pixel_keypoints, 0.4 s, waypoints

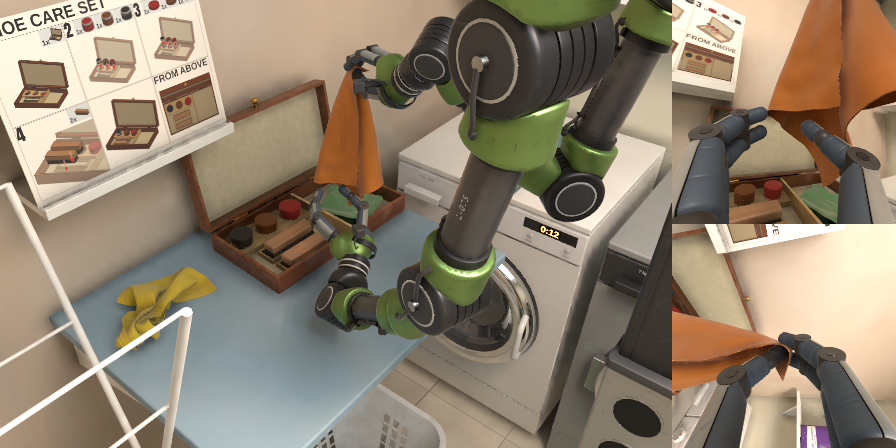R 36 -282 1169, -54 -38 75, -5 -88 -48, 0, tips 0 -2 145, 12 3 148, -12 5 146. L -9 -58 1305, -37 -87 33, 91 -25 34, 37, tips 0 28 145, 12 -26 147, -12 -26 147. Base. Camera 1815, -1 -81 -59

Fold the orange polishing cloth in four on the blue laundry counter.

R559287500t500529480i500474484m500477487 L521520493509436491482448487t500500500i500500500m500500500 B500500500
